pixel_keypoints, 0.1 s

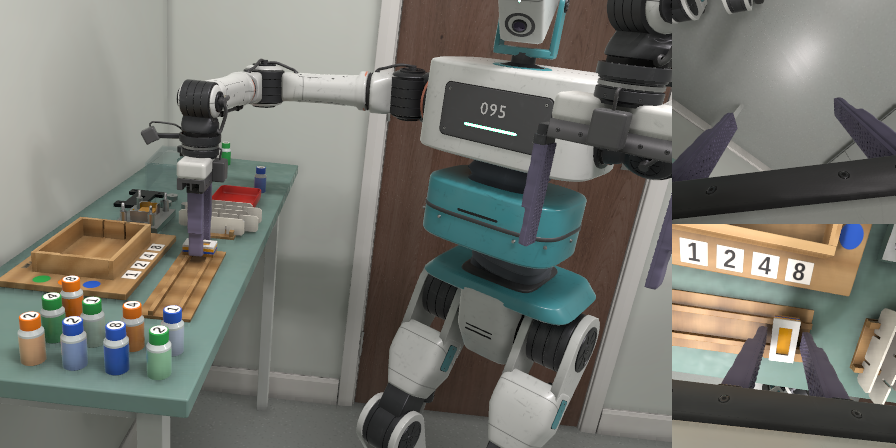R -247 35 1082, -8 94 34, 3 -34 94, 44. L 276 32 653, -9 94 34, 73 29 -61, 128. Base. Camera 457, 9 -94 -34

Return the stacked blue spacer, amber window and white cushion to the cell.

R364432500361534507367519493 B500500500
